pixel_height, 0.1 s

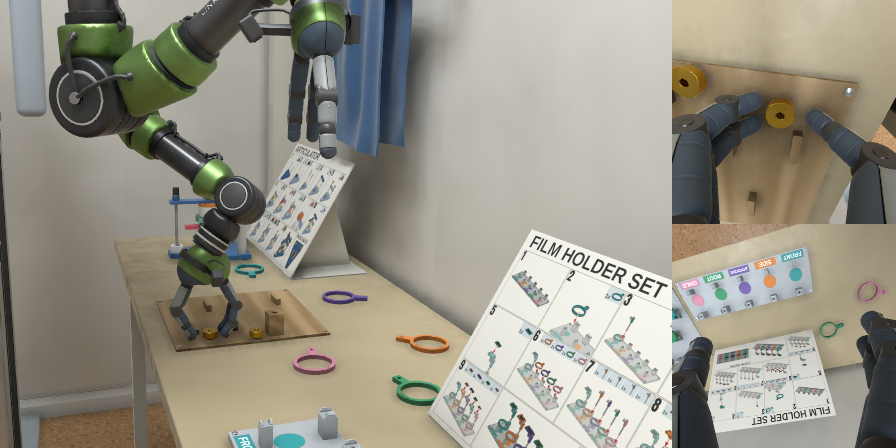R -21 80 814, -1 100 1, -21 -1 98, 126, tips 0 -75 146, 12 74 147, -12 74 147. L -213 463 1209, 5 100 2, -93 5 -37, 39, tips 0 29 145, 12 -28 147, -12 -27 146. Base. Camera 481, 1 22 98, 100 -3 0

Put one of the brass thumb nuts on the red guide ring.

R314135401500500500500t500500500i500500500m500500500 L207328017500500500488t500495500i500506500m500505500 B500500500
